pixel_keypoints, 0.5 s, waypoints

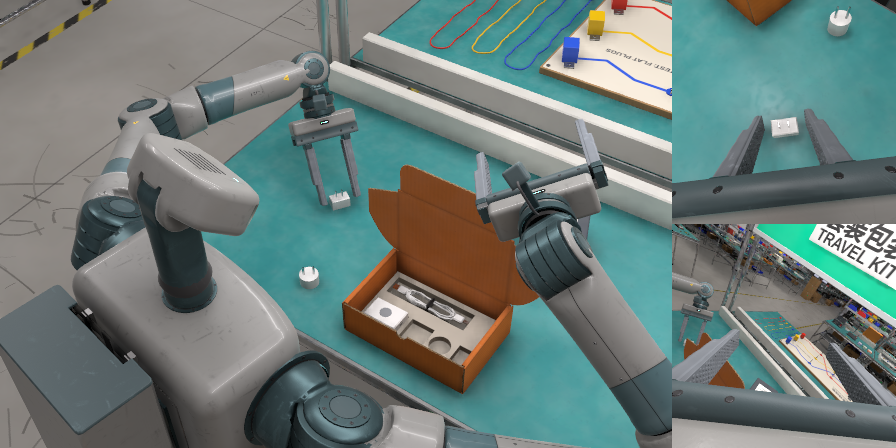R 268 -104 1263, 8 -56 83, 91 -30 -29, 128. L 7 -59 1880, 23 96 17, -95 26 -19, 60. Base. Camera 1317, -5 -71 -71

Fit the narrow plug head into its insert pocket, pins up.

R703455500642411500746358500 L488364496491454497513445494
